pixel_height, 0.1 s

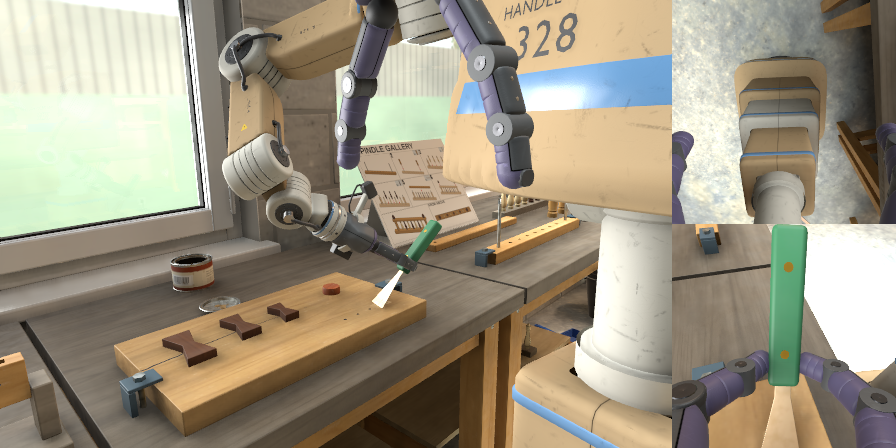R 106 240 759, 76 55 34, 41 0 -91, 15, tips 0 -16 146, 0 16 146. L 48 23 295, 0 100 0, -53 0 85, 126, tips 0 75 146, 0 -74 147. Base. Camera 338, -1 22 98, 100 4 0

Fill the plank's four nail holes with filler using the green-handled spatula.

R400263098500500500485t500523490i500465480 L413153316 B500500500
